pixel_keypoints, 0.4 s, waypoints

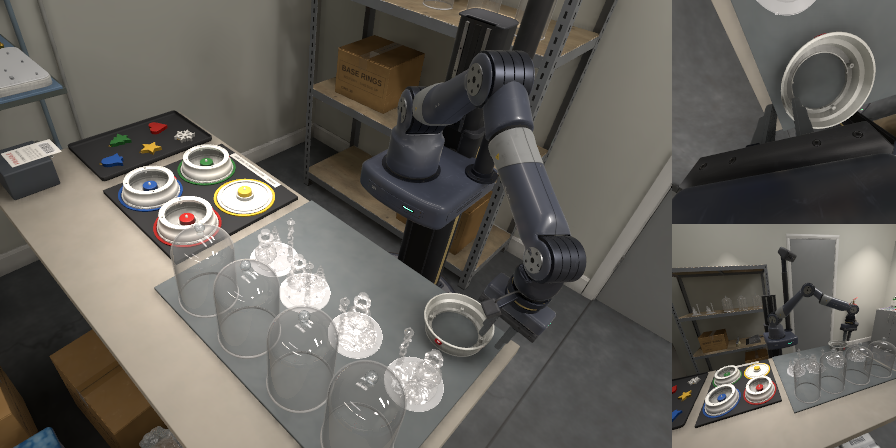R 291 207 866, -17 69 71, -70 -59 40, 25. Base. Camera 763, 8 -75 -65

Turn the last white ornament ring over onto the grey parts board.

R677620523 B500500500
